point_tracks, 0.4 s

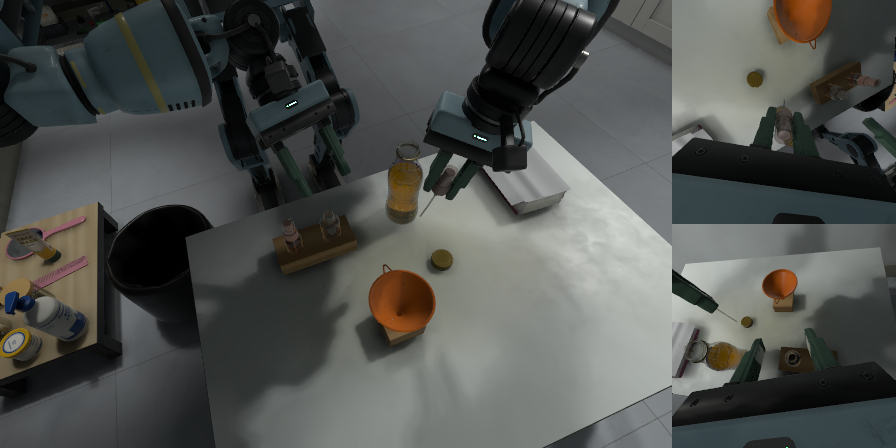R -18 -66 512, 46 86 21, -82 51 -28, 56. L 149 -54 502, -20 58 79, -94 -35 2, 23. Base. Camera 565, -8 -57 -82
0: (281.7, 98.8, 0.487)
1: (344.2, 164.7, 0.523)
2: (300.4, 189.6, 0.502)
10: (486.2, 115.4, 0.407)
11: (426.2, 179.5, 0.503)
12: (454.7, 190.1, 0.502)
base: (0.000, 0.000, 0.000)

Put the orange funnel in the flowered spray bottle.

0: (281.5, 97.3, 0.481)
1: (344.3, 163.9, 0.519)
2: (300.2, 189.1, 0.498)
10: (577.0, 136.4, 0.416)
11: (494.2, 190.2, 0.509)
12: (513.5, 202.5, 0.510)
